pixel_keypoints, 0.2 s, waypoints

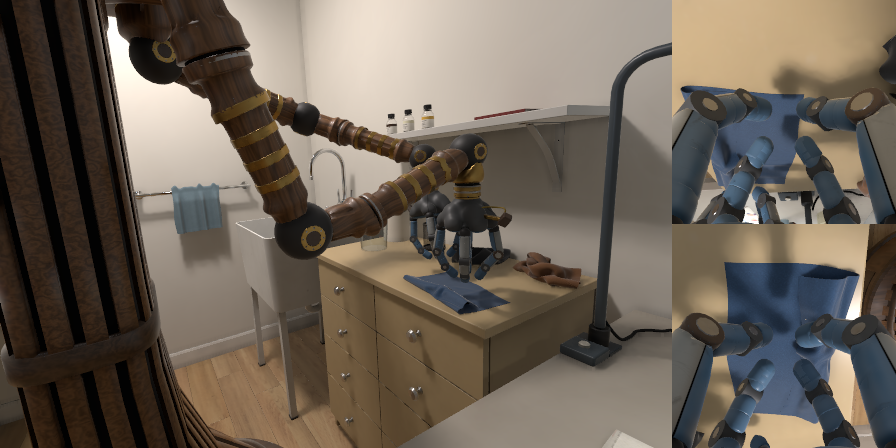R 312 115 813, 6 98 19, -91 -2 40, 35, tips 0 -28 178, 28 0 177, 0 27 178, -26 0 178. L 302 83 993, 15 99 -4, 41 -3 91, 39, tips 0 30 179, 29 0 179, 0 -29 179, -29 0 179. Base. Camera 494, -7 -98 -18

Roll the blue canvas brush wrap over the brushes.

R636498496649572494621569499t500499501i502500501m500504501r497500501 L598482486605541496602546487t500500500i500500500m500500500r500500500 B500500500
